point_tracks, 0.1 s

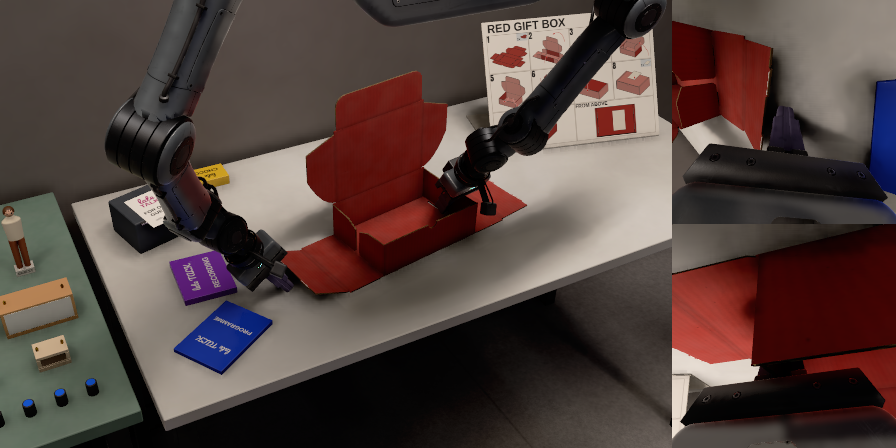R 229 -41 1797, -27 48 84, -82 35 -46, 7. L -97 110 1603, 46 47 75, -67 74 -5, 0. Base. Camera 1045, -1 -81 -59
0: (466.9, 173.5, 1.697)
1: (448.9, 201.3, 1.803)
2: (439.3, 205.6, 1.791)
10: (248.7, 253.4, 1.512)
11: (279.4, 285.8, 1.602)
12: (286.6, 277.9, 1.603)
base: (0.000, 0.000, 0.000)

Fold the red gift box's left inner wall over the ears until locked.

0: (466.6, 177.2, 1.701)
1: (447.6, 204.9, 1.807)
2: (439.0, 208.7, 1.796)
10: (253.4, 251.0, 1.513)
11: (288.8, 277.9, 1.605)
12: (295.3, 269.4, 1.604)
